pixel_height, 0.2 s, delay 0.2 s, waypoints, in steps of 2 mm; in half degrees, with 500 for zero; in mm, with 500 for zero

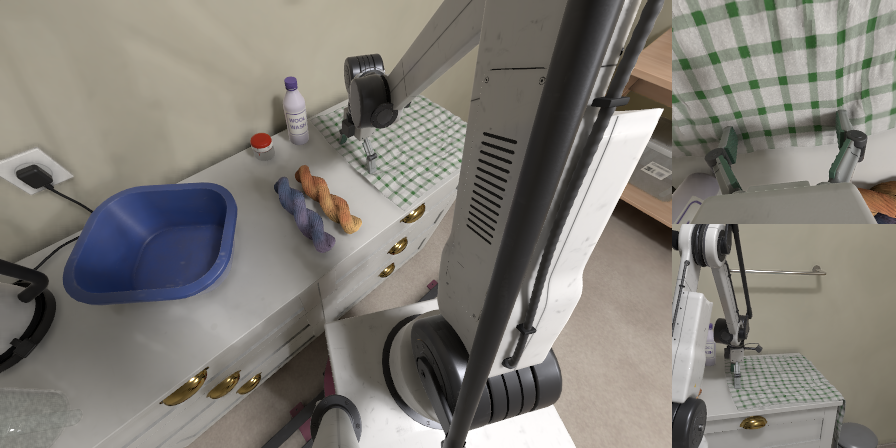R 62 565 578, 1 100 0, 57 0 -82, 126. Camera 1386, 0 86 52, 100 0 0

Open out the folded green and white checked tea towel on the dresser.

R345163409500501500500
